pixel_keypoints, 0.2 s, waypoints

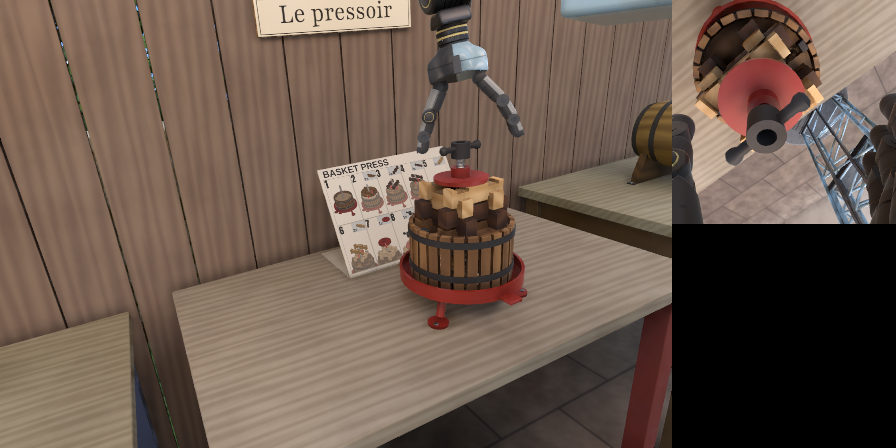R 268 -182 875, 23 94 24, 94 -15 -32, 152, tips 0 -93 176, 30 91 178, 0 90 178, -30 91 178. Camera 525, -9 -93 -34

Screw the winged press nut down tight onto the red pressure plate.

R626268507601374514687333491t500501500i500500500m500500500r500500499
